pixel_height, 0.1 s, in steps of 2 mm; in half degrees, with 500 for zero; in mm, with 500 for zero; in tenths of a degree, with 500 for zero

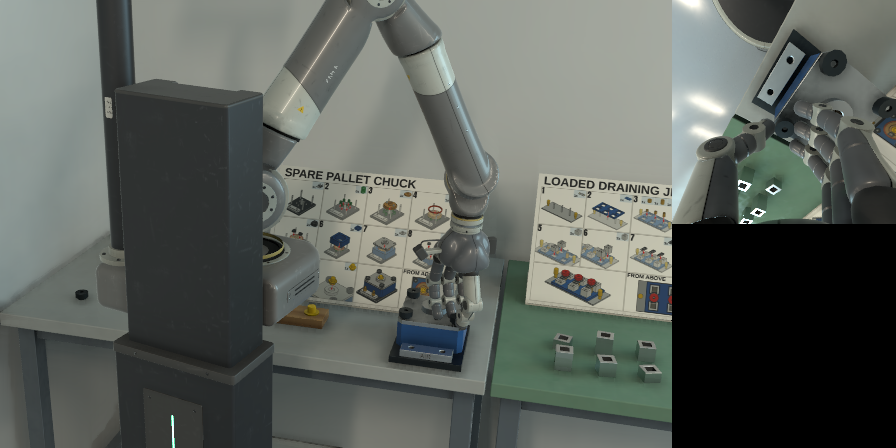R 255 727 1531, -1 100 3, -29 -3 96, 25, tips 0 -24 176, 30 21 178, 0 24 178, -30 20 178. Base. Camera 1575, 1 34 94, 100 -3 0

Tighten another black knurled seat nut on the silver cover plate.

R456311424500554500483t500514496i500495498m500491498r500494498 B500500500
